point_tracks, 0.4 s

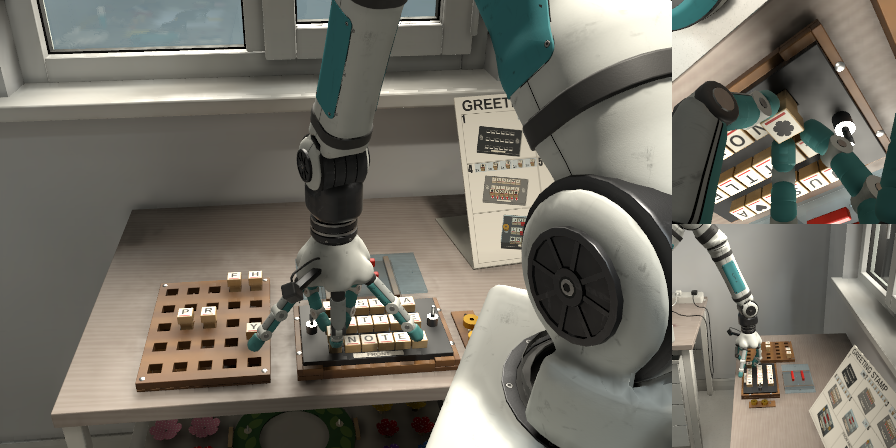R -1 144 891, 1 88 48, -9 -47 88, 23, tips 0 -19 147, 109 -36 133, 12 16 147, -12 16 147, -107 -35 135. Base. Camera 1350, -1 -88 -48
0: (333.2, 253.0, 0.833)
1: (335.4, 337.3, 0.872)
2: (332.6, 318.1, 0.909)
3: (0.000, -0.019, 0.147)
4: (0.109, -0.036, 0.133)
5: (0.012, 0.016, 0.147)
6: (-0.012, 0.016, 0.147)
7: (-0.107, -0.035, 0.135)
base: (0.000, 0.000, 0.000)

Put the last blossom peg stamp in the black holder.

0: (334.0, 264.6, 0.843)
1: (335.5, 343.7, 0.889)
2: (333.7, 331.3, 0.913)
3: (0.000, -0.016, 0.146)
4: (0.108, -0.035, 0.134)
5: (0.012, 0.013, 0.146)
6: (-0.011, 0.014, 0.147)
7: (-0.107, -0.035, 0.134)
